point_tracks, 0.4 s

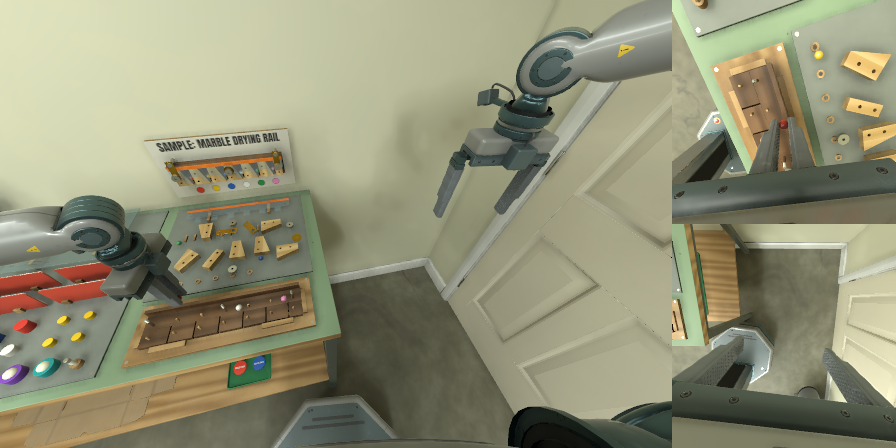R 290 -33 483, 0 70 71, 100 -5 5, 128. L -387 178 545, 1 69 72, -7 -72 69, 15. Base. Camera 600, 0 -70 -72
0: (498.6, 156.9, 0.398)
1: (436.0, 209.1, 0.479)
2: (502.3, 205.9, 0.487)
10: (146.0, 269.1, 0.459)
11: (179.2, 289.4, 0.557)
12: (173.2, 302.8, 0.533)
base: (0.000, 0.000, 0.000)

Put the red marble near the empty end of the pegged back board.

0: (498.5, 156.9, 0.397)
1: (436.0, 209.2, 0.479)
2: (502.3, 205.9, 0.487)
10: (124.0, 293.0, 0.452)
11: (160.3, 309.9, 0.549)
12: (156.0, 323.0, 0.528)
